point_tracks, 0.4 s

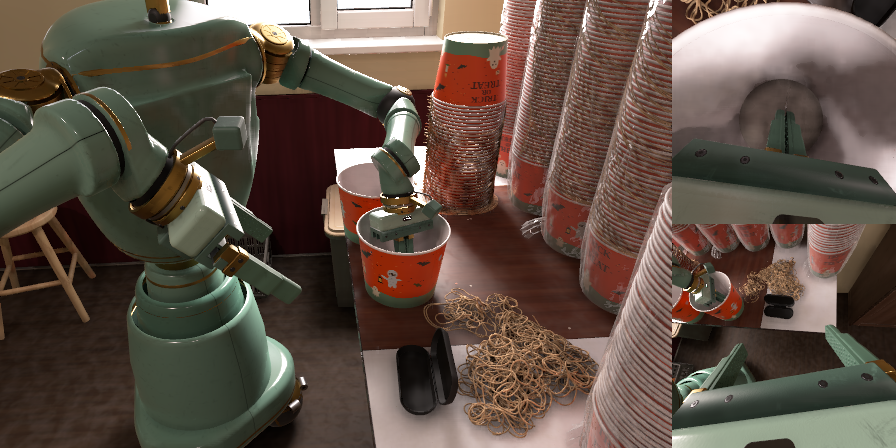R -69 36 538, 64 51 57, 34 48 -81, 110. L 136 86 972, 13 95 29, -91 23 -34, 2. Camera 632, -2 -86 -52
0: (179.2, 197.0, 0.469)
1: (257.6, 227.3, 0.590)
2: (286.6, 292.2, 0.485)
10: (399.0, 208.2, 0.937)
11: (400.1, 268.4, 0.968)
12: (409.6, 265.5, 0.975)

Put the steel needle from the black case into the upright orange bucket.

0: (178.9, 197.1, 0.469)
1: (257.4, 227.3, 0.590)
2: (286.4, 292.4, 0.485)
10: (398.3, 214.6, 0.945)
11: (399.7, 274.0, 0.977)
12: (408.6, 271.3, 0.983)
